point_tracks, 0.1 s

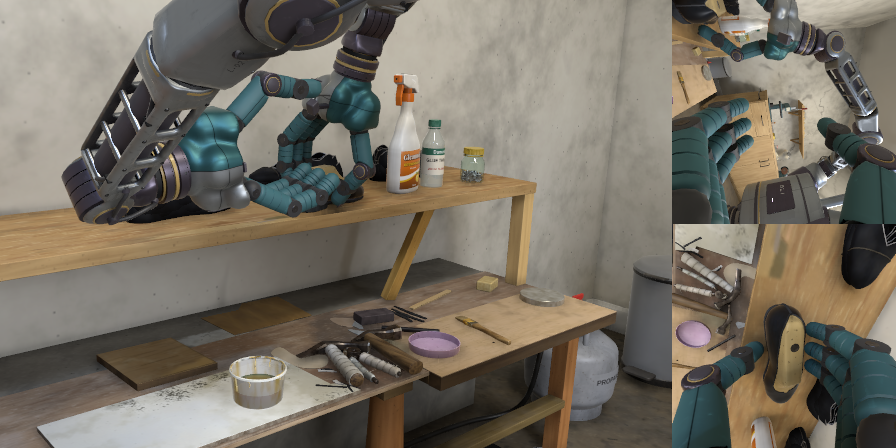R -32 -84 1483, -28 88 38, -80 -43 42, 71, tips 0 -50 232, 37 48 234, 0 49 235, -37 51 234. L -43 -141 1151, 78 -27 57, -4 -92 -39, 116, tips 0 74 232, 37 -71 234, 0 -71 235, -37 -70 234. Camera 587, 3 -97 -23
0: (335.7, 128.1, 1.437)
1: (337.0, 191.6, 1.464)
2: (302.1, 173.4, 1.502)
3: (0.000, -0.050, 0.232)
4: (0.037, 0.048, 0.234)
5: (0.000, 0.049, 0.235)
6: (-0.037, 0.051, 0.234)
10: (244.1, 150.6, 1.083)
11: (305.6, 92.2, 1.124)
12: (310.2, 175.0, 1.177)
13: (0.000, 0.074, 0.232)
14: (0.037, -0.071, 0.234)
15: (0.000, -0.071, 0.235)
16: (-0.037, -0.070, 0.234)

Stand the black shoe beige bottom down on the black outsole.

0: (335.8, 125.7, 1.437)
1: (339.8, 190.7, 1.461)
2: (299.4, 169.7, 1.504)
3: (0.000, -0.060, 0.232)
4: (0.037, 0.058, 0.234)
5: (0.000, 0.058, 0.235)
6: (-0.037, 0.059, 0.234)
10: (244.2, 150.7, 1.083)
11: (305.7, 92.1, 1.124)
12: (310.2, 175.2, 1.177)
15: (0.000, -0.072, 0.235)
16: (-0.037, -0.071, 0.234)
